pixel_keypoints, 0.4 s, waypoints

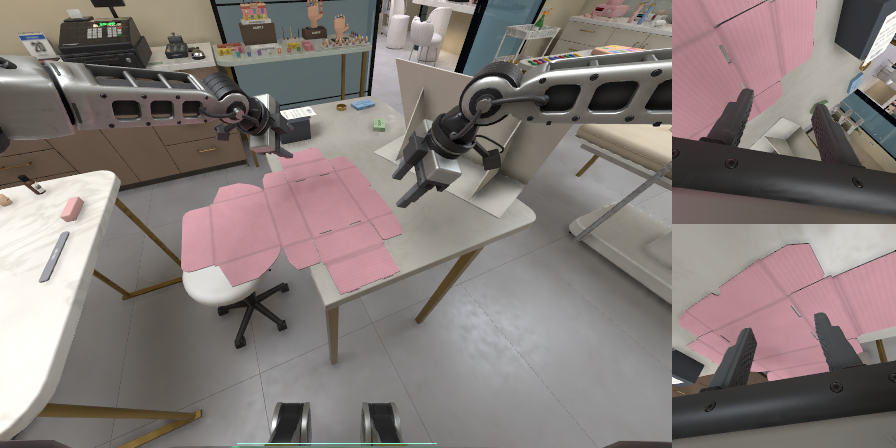R 133 -73 471, -31 44 84, 0 89 -46, 59. L -124 -211 592, 31 1 95, 0 -100 0, 60. Base. Head 0 49. Camera 435, 0 -66 -75

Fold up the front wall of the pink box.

R596418595558458555561482598 L427378574453387560453413560
